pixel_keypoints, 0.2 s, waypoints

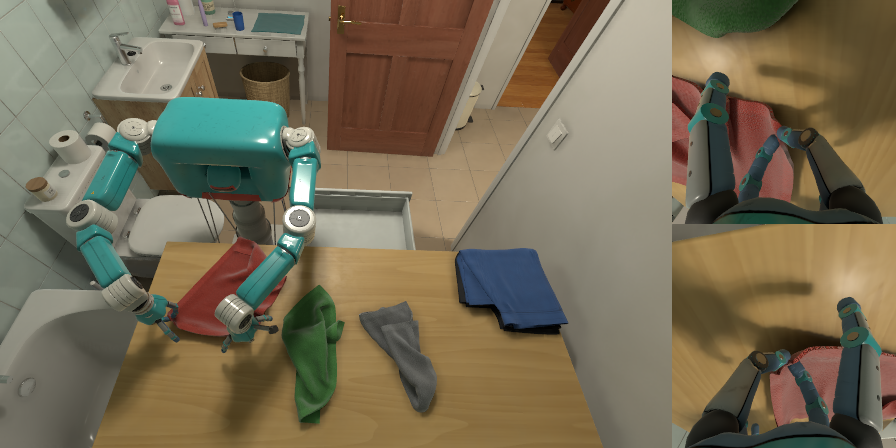R -508 286 981, 8 55 83, 81 -52 27, 2, tips 0 0 121, 75 0 122, 0 15 122, -75 0 122. L -263 327 967, -8 52 85, 61 70 -37, 0, tips 0 -1 121, 77 0 122, 0 -15 121, -76 0 122. Base. Camera 1881, 4 -57 -82

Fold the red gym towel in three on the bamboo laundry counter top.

R303610461325635466328630464t500518485i500500500m500470480r500500500 L402638460410658466408653463t500482485i500500500m500527483r499500500 B500500500
